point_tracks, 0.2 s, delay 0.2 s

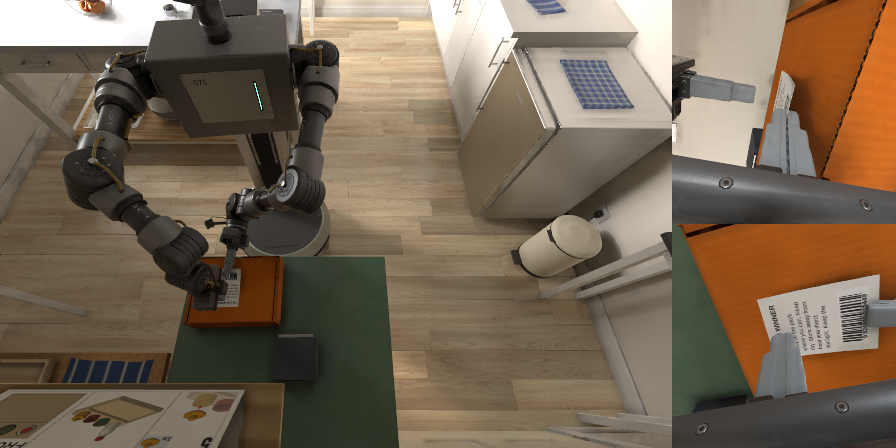R -331 208 873, 0 46 89, -2 -89 46, 0. L -334 140 942, -11 96 -26, 0 26 96, 0. Base. Camera 994, 0 -46 -89
0: (203.4, 284.1, 0.767)
1: (219.0, 299.2, 0.869)
2: (220.1, 292.2, 0.878)
10: (234.8, 230.8, 0.974)
11: (228.1, 268.6, 0.952)
12: (225.9, 267.9, 0.933)
base: (0.000, 0.000, 0.000)

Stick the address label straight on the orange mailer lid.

0: (203.3, 284.1, 0.766)
1: (218.9, 299.3, 0.868)
2: (220.0, 292.3, 0.877)
10: (235.2, 230.6, 0.974)
11: (228.6, 268.5, 0.953)
12: (226.4, 267.7, 0.933)
